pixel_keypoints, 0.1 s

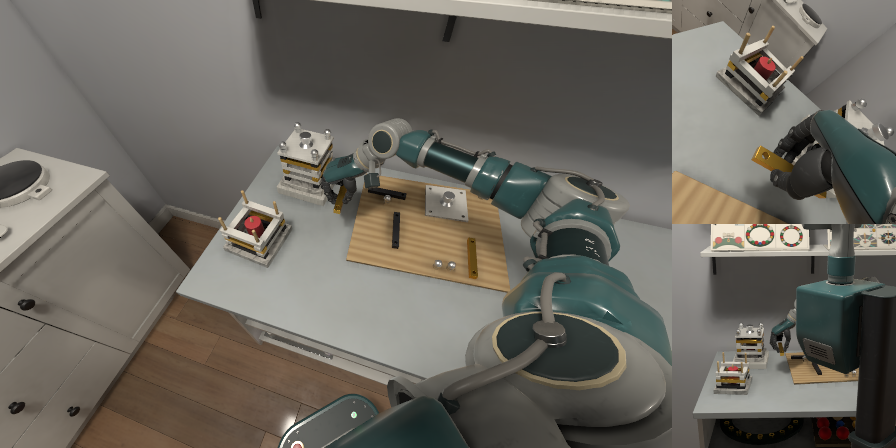R 8 -65 727, 1 59 81, -97 -19 15, 13, tips 14 31 125, 22 59 126, 3 59 125, -10 40 66, -21 39 60. Base. Head -26 54. Camera 672, 0 -59 -81

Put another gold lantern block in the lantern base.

R477404468484460473477458471t502518495i499493498m501493498r500500500l500500500 B500500500
